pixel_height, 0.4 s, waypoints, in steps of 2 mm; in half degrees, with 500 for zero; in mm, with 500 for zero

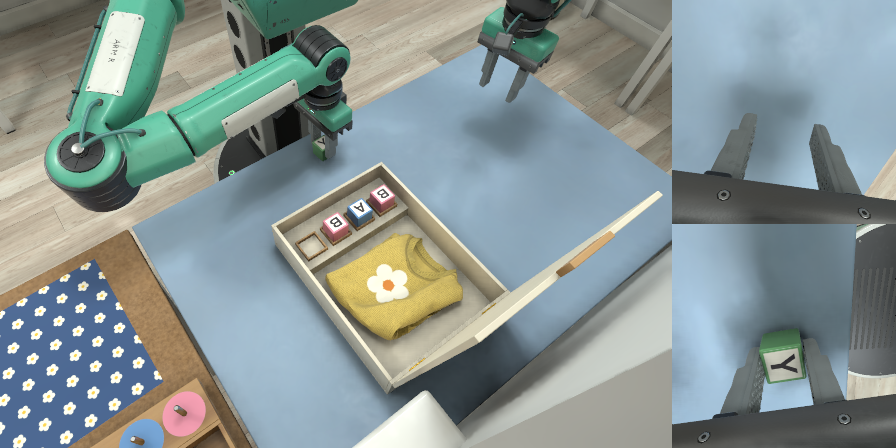R -20 688 611, 0 100 0, -66 0 75, 33. L 295 572 648, 0 100 0, -70 0 71, 46. Camera 1474, 1 85 53, 100 -1 0

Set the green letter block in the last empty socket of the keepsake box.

R322144393500500500493
